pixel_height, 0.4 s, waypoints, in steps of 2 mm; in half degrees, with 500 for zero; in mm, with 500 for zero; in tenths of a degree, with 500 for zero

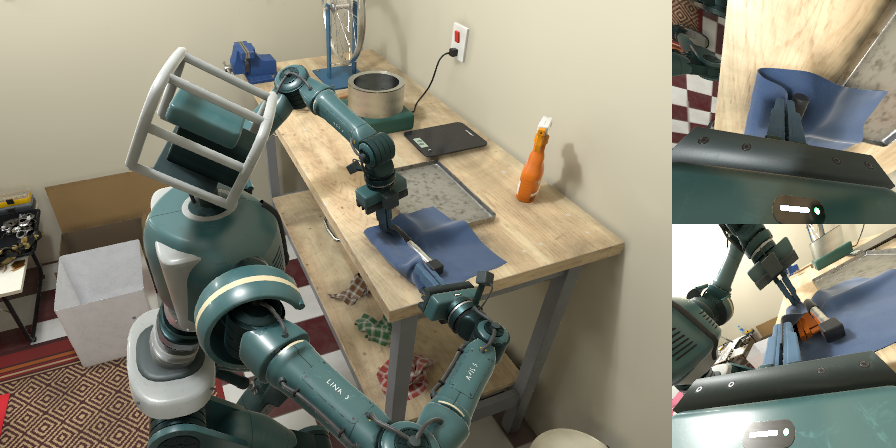R 170 705 759, -43 0 90, 87 25 42, 2. L 109 725 939, 13 99 4, 86 -14 50, 2. Base. Camera 1647, -1 61 79, 100 1 0

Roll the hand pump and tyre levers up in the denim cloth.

R410268471500500500502 L374223461500500500502 B520489500
